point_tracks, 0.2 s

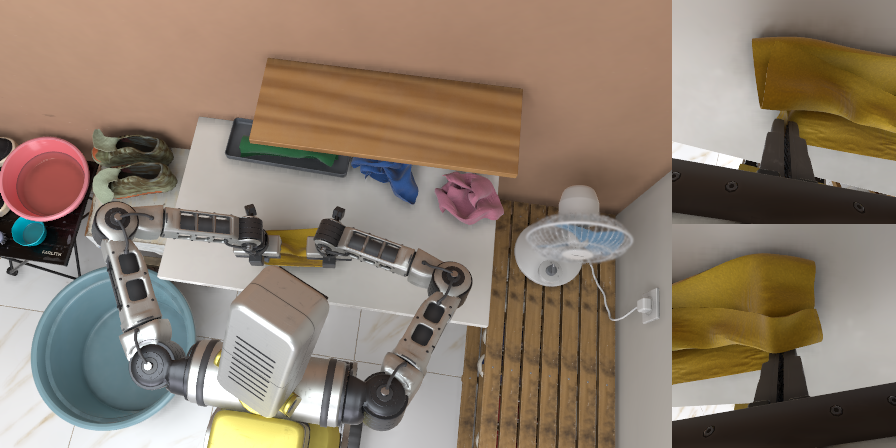R -17 92 1553, -1 32 95, 100 4 0, 3. L -187 88 1559, 5 34 94, 100 2 -6, 3. Base. Camera 2320, -2 -33 -94
0: (328.7, 245.0, 1.439)
1: (324.2, 258.1, 1.553)
2: (332.9, 258.4, 1.553)
10: (255.1, 242.5, 1.446)
11: (267.6, 256.7, 1.558)
12: (259.0, 256.4, 1.560)
base: (0.000, 0.000, 0.000)

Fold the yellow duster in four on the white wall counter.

0: (330.7, 240.3, 1.415)
1: (324.5, 253.8, 1.528)
2: (334.0, 254.4, 1.529)
10: (253.2, 236.5, 1.423)
11: (267.5, 251.5, 1.535)
12: (258.2, 251.1, 1.537)
